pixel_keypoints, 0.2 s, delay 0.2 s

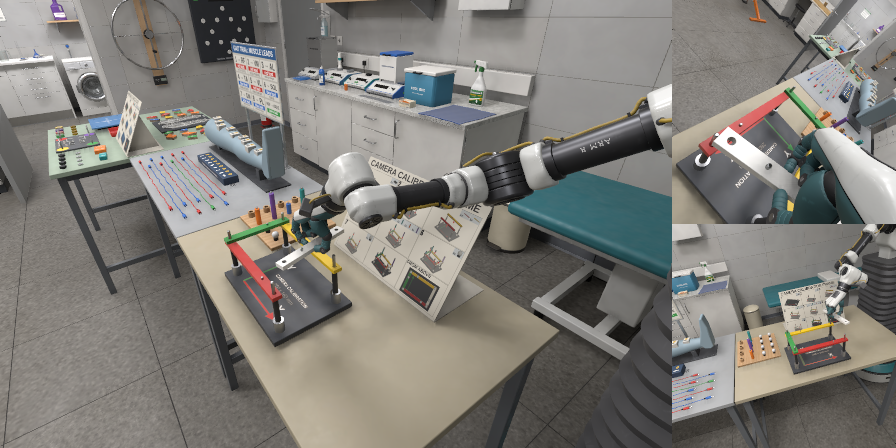R -53 57 815, 4 86 51, -76 -30 58, 10, tips 18 29 107, 18 63 108, 7 45 63, -9 41 57, -21 38 54. Base. Camera 1466, -4 -86 -52

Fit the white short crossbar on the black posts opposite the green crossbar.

R461477488468552492464545488t500511494i502487493m500500500r500500499l500501500 B500500500
